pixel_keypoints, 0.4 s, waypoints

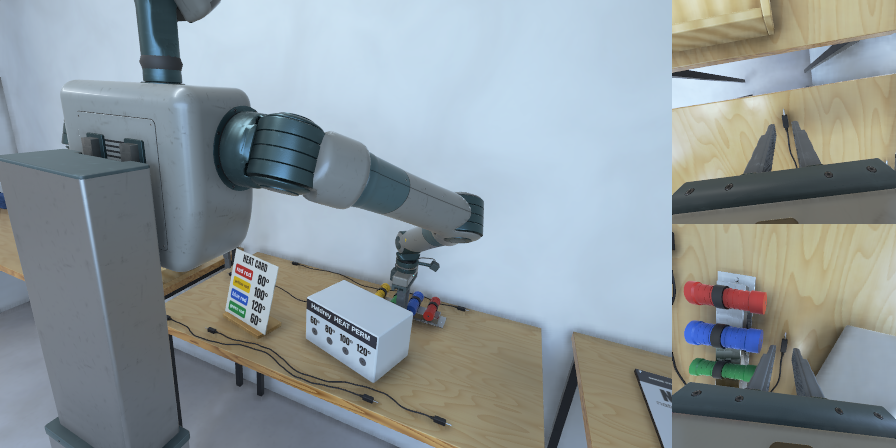R 212 299 1248, -5 94 33, -45 28 -85, 30. L -420 157 1531, -5 94 33, 45 -27 85, 30. Base. Camera 739, 5 -94 -33

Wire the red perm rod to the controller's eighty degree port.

R567588501566631501561642501 L394520503399558504391565504
